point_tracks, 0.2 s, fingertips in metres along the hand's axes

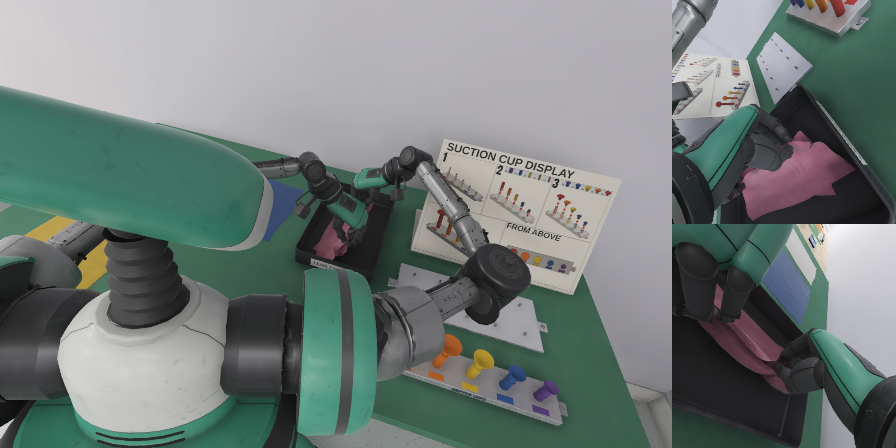R 76 -56 925, -5 58 81, -95 -29 15, 0, tips 20 47 120, 21 59 126, 5 38 120, -13 47 122, -28 49 110. L 29 40 812, -7 62 78, -95 -29 14, 0, tips 16 -40 123, 21 -55 125, 3 -49 126, -13 -47 122, -28 -49 110. Base. Camera 619, 11 -74 -67
0: (366.8, 173.8, 0.828)
1: (364.8, 204.4, 0.924)
2: (358.1, 202.4, 0.927)
3 thumb: (0.020, 0.047, 0.120)
4 index: (0.021, 0.059, 0.126)
5 middle: (0.005, 0.038, 0.120)
6 ring: (-0.013, 0.047, 0.122)
7 little: (-0.028, 0.049, 0.110)
10: (351.7, 207.8, 0.718)
11: (342.6, 237.9, 0.813)
12: (350.2, 240.2, 0.810)
13 thumb: (0.016, -0.040, 0.123)
14 index: (0.021, -0.055, 0.125)
15 middle: (0.003, -0.049, 0.126)
16 ring: (-0.013, -0.047, 0.122)
17 little: (-0.028, -0.049, 0.110)
base: (0.000, 0.000, 0.000)

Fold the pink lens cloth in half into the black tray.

0: (369.1, 177.8, 0.835)
1: (366.9, 207.7, 0.930)
2: (360.3, 205.8, 0.933)
3 thumb: (0.021, 0.071, 0.105)
4 index: (0.019, 0.034, 0.115)
5 middle: (0.005, 0.036, 0.119)
10: (354.8, 212.5, 0.723)
11: (345.4, 241.8, 0.819)
12: (353.1, 244.2, 0.816)
13 thumb: (0.017, -0.052, 0.118)
14 index: (0.020, -0.048, 0.122)
15 middle: (0.004, -0.043, 0.123)
17 little: (-0.028, -0.050, 0.110)
